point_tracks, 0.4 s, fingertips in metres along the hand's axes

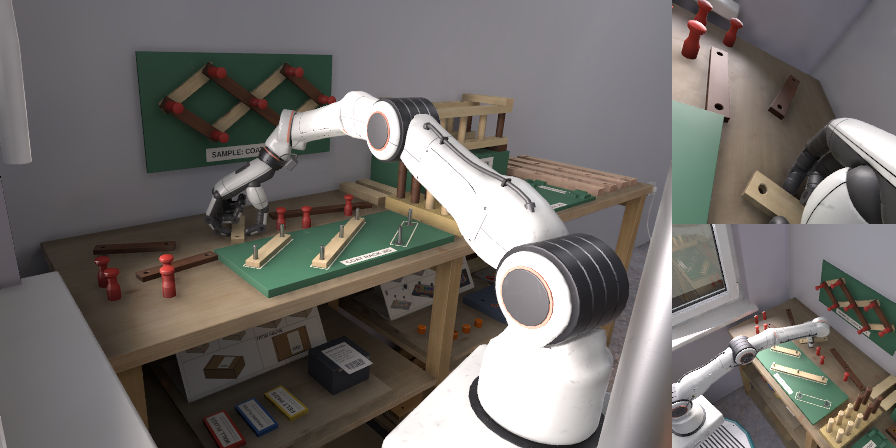R -238 30 1222, -5 94 34, -98 1 -18, 14, tips 24 41 155, 25 90 156, 9 62 105, -14 57 94, -30 55 84. Base. Camera 444, 3 -94 -34
0: (235.8, 187.7, 1.181)
1: (243.7, 235.3, 1.225)
2: (229.4, 235.5, 1.219)
3 thumb: (0.024, 0.041, 0.155)
4 index: (0.025, 0.090, 0.156)
5 middle: (0.009, 0.062, 0.105)
6 ring: (-0.014, 0.057, 0.094)
7 little: (-0.030, 0.055, 0.084)
base: (0.000, 0.000, 0.000)

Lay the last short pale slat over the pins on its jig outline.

0: (236.1, 184.5, 1.179)
1: (241.2, 232.3, 1.222)
2: (232.8, 232.5, 1.218)
3 thumb: (0.026, 0.064, 0.146)
4 index: (0.028, 0.068, 0.146)
5 middle: (0.009, 0.062, 0.097)
6 ring: (-0.014, 0.058, 0.087)
7 little: (-0.029, 0.057, 0.078)
